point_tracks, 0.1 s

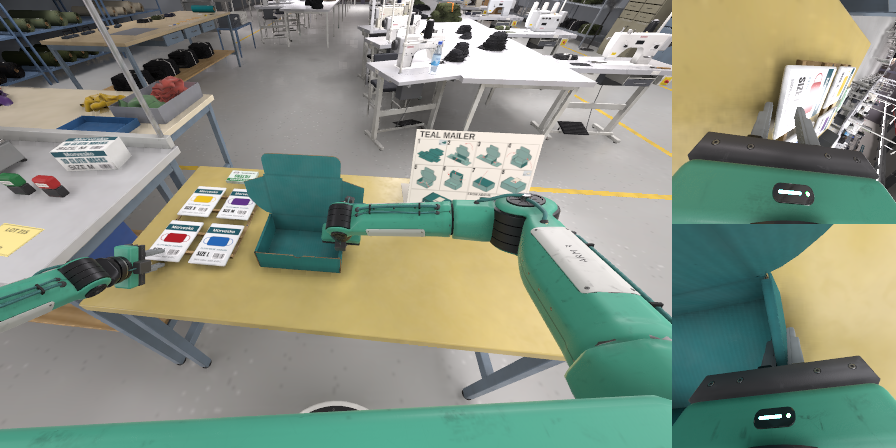R 19 67 803, 3 37 93, 100 7 -6, 9. L -548 106 751, 8 -7 99, 6 -100 -8, 33. Base. Camera 646, 0 -69 -72
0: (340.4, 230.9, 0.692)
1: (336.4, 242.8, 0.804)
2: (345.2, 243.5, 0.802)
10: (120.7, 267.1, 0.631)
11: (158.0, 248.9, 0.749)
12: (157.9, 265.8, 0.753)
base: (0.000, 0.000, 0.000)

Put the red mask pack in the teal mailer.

0: (340.5, 231.9, 0.692)
1: (336.9, 243.2, 0.805)
2: (344.9, 243.8, 0.804)
10: (124.1, 264.6, 0.640)
11: (160.4, 247.0, 0.757)
12: (160.3, 263.7, 0.761)
